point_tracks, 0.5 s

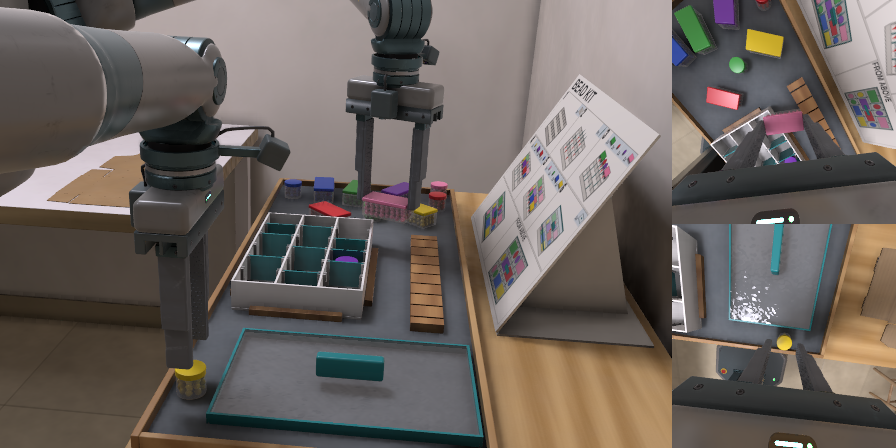R -146 115 733, -3 93 35, -10 35 -93, 45. L 77 -41 1081, -3 93 35, 88 20 -43, 69. Camera 1228, 4 -94 -35
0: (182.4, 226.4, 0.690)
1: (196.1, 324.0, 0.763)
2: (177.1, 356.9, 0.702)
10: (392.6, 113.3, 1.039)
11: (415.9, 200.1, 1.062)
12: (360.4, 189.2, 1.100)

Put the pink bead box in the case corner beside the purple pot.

0: (182.2, 226.2, 0.690)
1: (196.1, 323.7, 0.763)
2: (177.0, 356.7, 0.702)
10: (364.1, 131.2, 0.929)
11: (367.0, 231.8, 0.936)
12: (353.5, 210.7, 1.008)
